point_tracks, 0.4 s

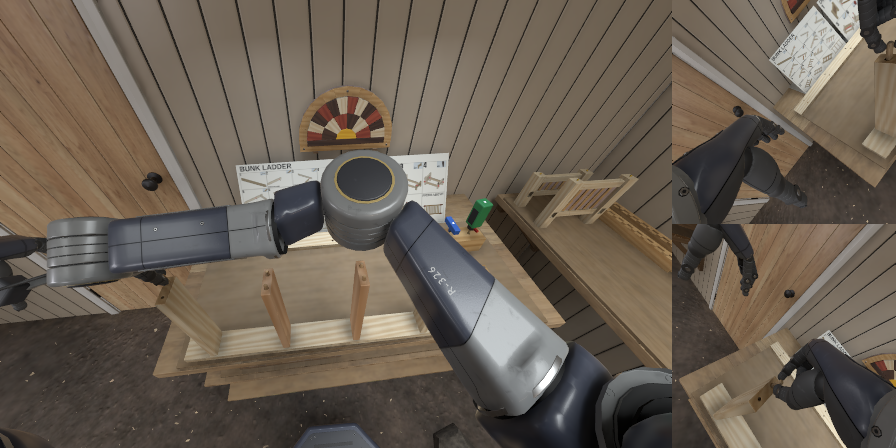R -342 101 478, -3 67 74, -52 -65 56, 0, tips 15 36 125, 16 58 126, 7 45 65, -10 42 57, -22 41 52. L -572 110 486, 0 71 71, -23 69 -69, 94, tips 15 8 124, 21 -102 126, 4 -101 125, -12 -102 121, -28 -100 105. Base. Head -4 45. Camera 1591, 0 -71 -71
0: (122.6, 235.8, 0.389)
1: (161.2, 278.4, 0.472)
2: (160.1, 270.6, 0.484)
3: (0.015, 0.036, 0.125)
4: (0.016, 0.058, 0.126)
5: (0.007, 0.045, 0.065)
6: (-0.010, 0.042, 0.057)
7: (-0.022, 0.041, 0.052)
10: (-12.1, 238.5, 0.401)
11: (15.7, 304.6, 0.447)
12: (75.8, 256.0, 0.526)
13: (0.015, 0.008, 0.124)
14: (0.021, -0.102, 0.126)
15: (0.004, -0.101, 0.125)
16: (-0.012, -0.102, 0.121)
17: (-0.028, -0.100, 0.105)
base: (0.000, 0.000, 0.000)
head: (-0.070, 0.784)

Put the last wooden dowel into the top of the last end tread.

0: (122.7, 235.8, 0.389)
1: (161.5, 280.2, 0.470)
2: (159.8, 268.9, 0.486)
3: (0.015, 0.030, 0.125)
4: (0.015, 0.064, 0.126)
5: (0.007, 0.044, 0.072)
6: (-0.010, 0.041, 0.064)
7: (-0.022, 0.040, 0.056)
10: (-12.2, 238.5, 0.401)
11: (15.6, 304.7, 0.447)
12: (75.8, 256.0, 0.526)
17: (-0.028, -0.101, 0.105)
